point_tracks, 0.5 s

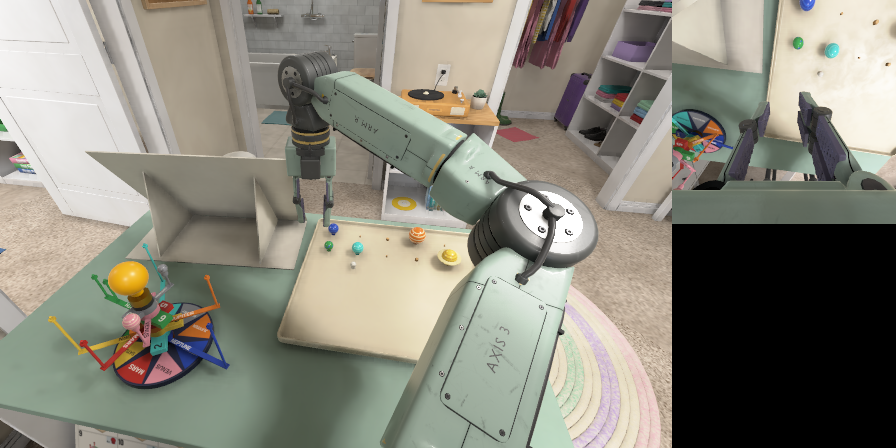R -44 -22 611, -1 80 60, 100 0 2, 36. Base. Camera 531, 0 -79 -61
0: (310.6, 155.4, 0.539)
1: (298.6, 212.1, 0.610)
2: (327.2, 212.1, 0.612)
base: (0.000, 0.000, 0.000)

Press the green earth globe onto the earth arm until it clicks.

0: (325.9, 172.4, 0.646)
1: (314.6, 218.8, 0.719)
2: (338.9, 218.5, 0.719)
